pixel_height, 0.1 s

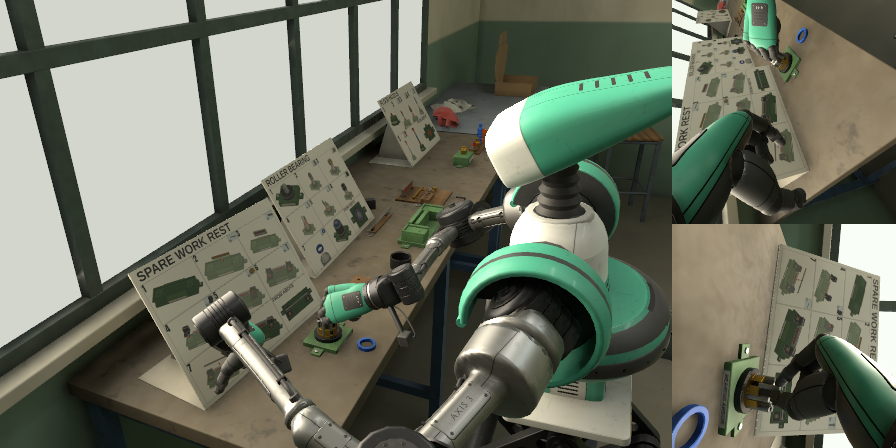R -33 711 1038, -29 67 68, -94 -6 -34, 0, tips 16 37 125, 17 55 126, 6 44 68, -10 41 61, -22 40 55. L -196 635 773, -40 91 12, -41 -6 -91, 39, tips 15 -10 125, 15 -83 126, 6 -44 74, -10 -40 66, -22 -39 59. Base. Camera 782, -1 42 91, 100 3 0

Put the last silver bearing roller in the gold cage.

R331319070500500500501t500505498i501494498m500500500r500500500l501499500 L233373147500500500499t500500500i500499500m500500500r500500499l501500499 B500500500
